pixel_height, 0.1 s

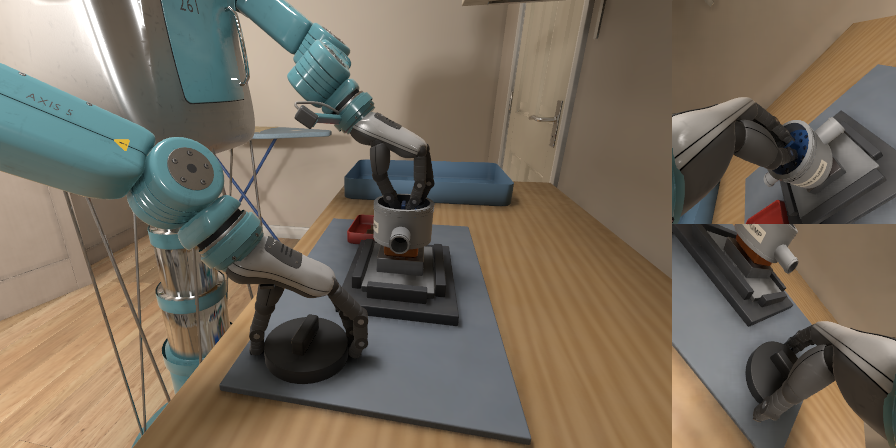R -40 275 345, 3 100 0, 100 -3 2, 96, tips 15 -9 124, 21 102 125, 4 102 125. L 97 166 515, 12 99 -3, -96 13 24, 3, tips 14 -37 124, 20 -55 125, 4 -55 126. Base. Camera 298, -1 35 94, 100 2 0

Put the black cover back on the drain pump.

R305342023500500500490t500506501i500497501m500495500 L403204132500500500503t500501500i500498500m500497500 B500500500
